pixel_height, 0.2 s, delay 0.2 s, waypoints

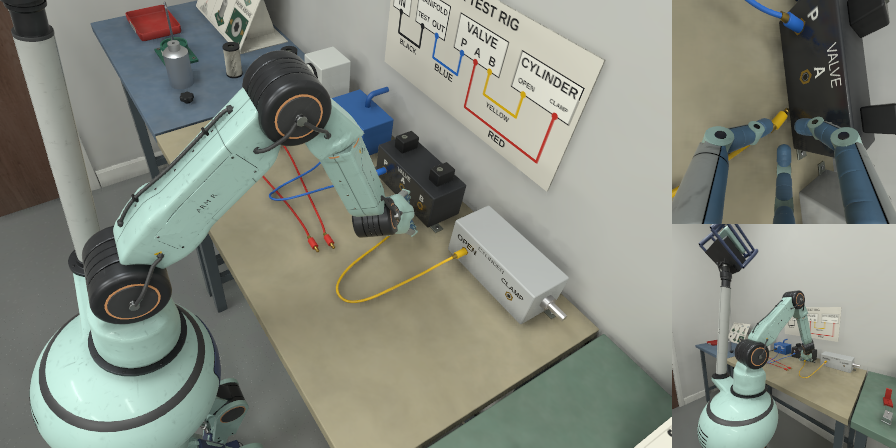R 176 877 860, 34 65 68, 92 -38 -10, 30, tips 0 -23 147, 19 11 147, -20 11 147. Base. Camera 924, 2 73 68, 100 -2 0

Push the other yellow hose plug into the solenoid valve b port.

R403212028500495500499t500500500i500500500m501500500 B500500500
